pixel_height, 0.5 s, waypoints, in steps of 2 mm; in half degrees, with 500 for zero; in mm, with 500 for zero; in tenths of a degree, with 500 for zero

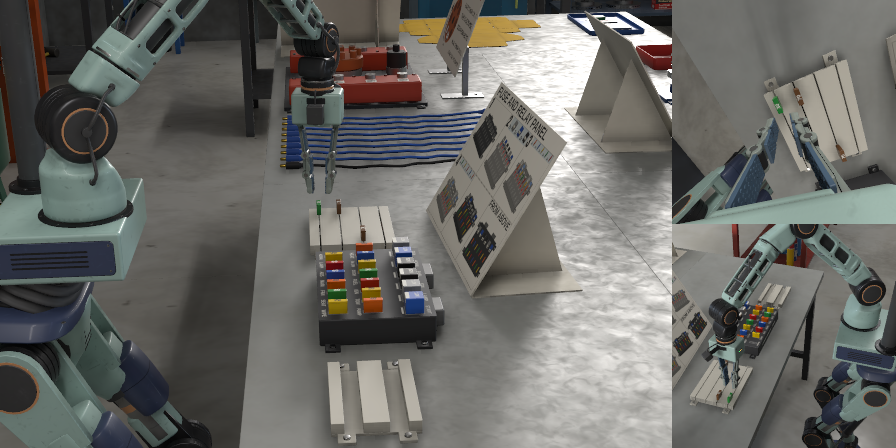R -49 666 1985, -1 100 -1, 99 1 -10, 23. Base. Camera 1558, -1 36 93, 100 3 0

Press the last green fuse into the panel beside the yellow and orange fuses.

R318185438501483500500 B500500500
